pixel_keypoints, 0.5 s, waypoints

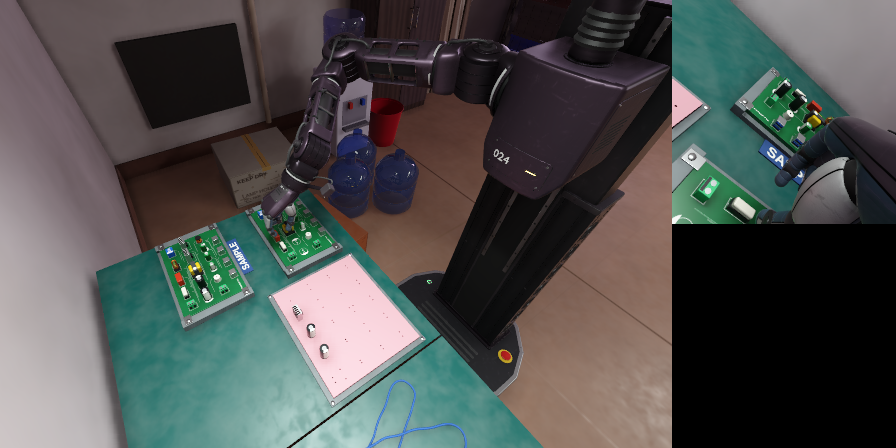R -129 14 769, -2 69 72, -85 37 -38, 12, tips 13 22 104, 13 56 106, 5 36 60, -8 34 55, -18 33 50. Base. Camera 640, 1 -69 -73

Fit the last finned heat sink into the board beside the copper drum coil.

R453559305467605333449620326t500500501i500500500m500500502r500500500l500500501 B500500500
